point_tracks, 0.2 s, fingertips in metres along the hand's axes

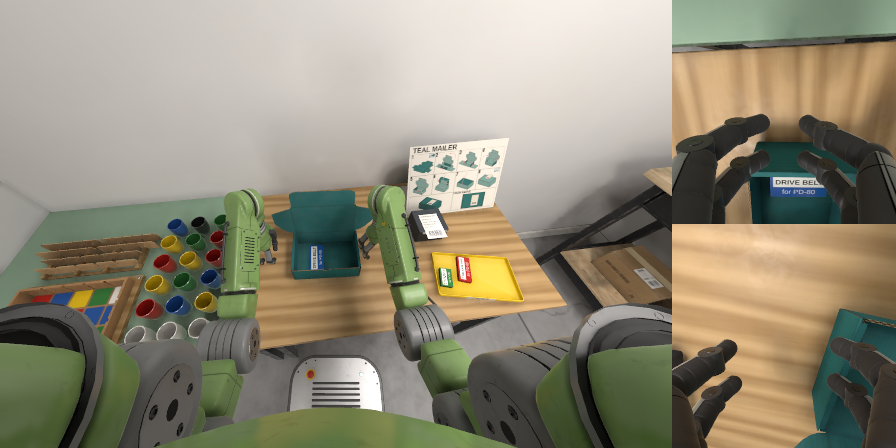R 150 83 783, 8 57 82, -96 28 -10, 80, tips 19 -48 147, 18 48 147, -18 48 147, -18 -48 147. L -228 101 760, 0 58 81, -5 -81 58, 24, tips 19 20 147, 18 -20 146, -18 -20 147, -18 21 147. Base. Head 0 54. Camera 803, 0 -58 -81
0: (380.8, 228.0, 0.684)
1: (391.2, 242.7, 0.788)
2: (364.3, 251.0, 0.778)
3 thumb: (0.019, -0.048, 0.147)
4 index: (0.018, 0.048, 0.147)
5 middle: (-0.018, 0.048, 0.147)
6 ring: (-0.018, -0.048, 0.147)
10: (258.0, 233.6, 0.663)
11: (268.7, 247.1, 0.773)
12: (267.1, 258.7, 0.747)
13 thumb: (0.019, 0.020, 0.147)
14 index: (0.018, -0.020, 0.146)
15 middle: (-0.018, -0.020, 0.147)
16 ring: (-0.018, 0.021, 0.147)
base: (0.000, 0.000, 0.000)
head: (0.002, 0.949)

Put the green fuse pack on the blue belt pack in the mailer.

0: (404.3, 233.3, 0.676)
1: (408.6, 244.1, 0.788)
2: (386.7, 259.2, 0.761)
4 index: (0.018, 0.049, 0.147)
10: (258.2, 233.6, 0.663)
11: (268.7, 247.0, 0.773)
12: (267.1, 258.7, 0.747)
15 middle: (-0.018, -0.021, 0.147)
